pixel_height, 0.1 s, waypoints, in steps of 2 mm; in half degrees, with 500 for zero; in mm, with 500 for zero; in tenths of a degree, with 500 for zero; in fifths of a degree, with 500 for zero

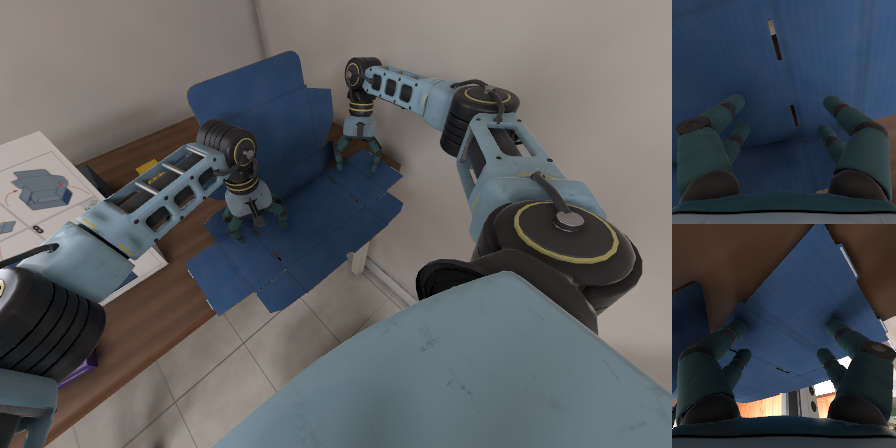R 59 491 544, -2 94 -33, 100 1 -6, 81, tips 18 -47 131, 19 50 130, -19 46 131, -19 -47 131. L -175 479 327, -2 100 -2, -89 -2 -45, 80, tips 19 48 131, 19 -48 131, -19 -48 131, -19 48 131. Base. Head -39 55. Camera 1293, 0 82 57, 100 0 0

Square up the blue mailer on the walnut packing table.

R356166396498499499496t501501501i500496501m500500500r500500500 L260225405501500500499t500500500i500500500m500500500r500500500 B499499500
